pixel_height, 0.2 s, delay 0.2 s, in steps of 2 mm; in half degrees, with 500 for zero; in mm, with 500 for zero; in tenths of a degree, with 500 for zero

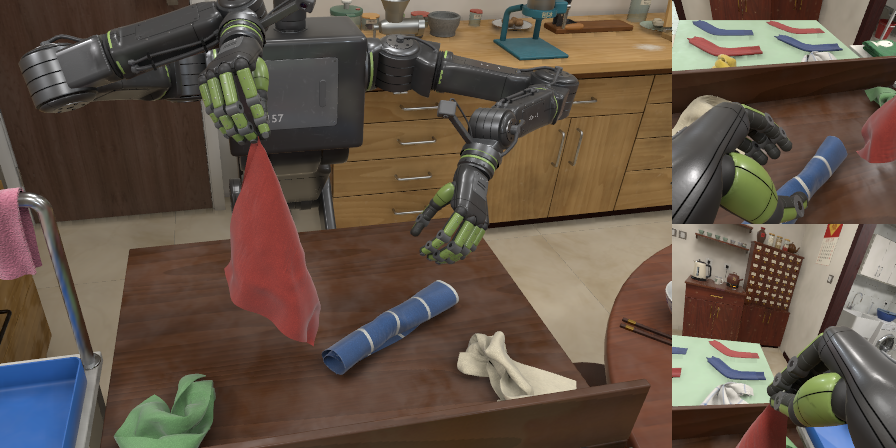R -93 321 716, 29 78 -55, -29 -47 -83, 0, tips 14 42 124, 22 49 125, 4 49 125, -13 47 122, -27 49 110. L 146 542 794, -65 75 -14, -20 1 98, 44, tips 15 -17 124, 21 -76 125, 4 -76 125, -13 -77 122, -28 -79 109. Base. Camera 1496, 1 54 84, 100 -1 0

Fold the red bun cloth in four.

R260129587501521484501t502510496i499493497m500498499r500500500l500501500 L423238477500500500501t500500500i500501500m500500500r500500500l500500500 B500500500
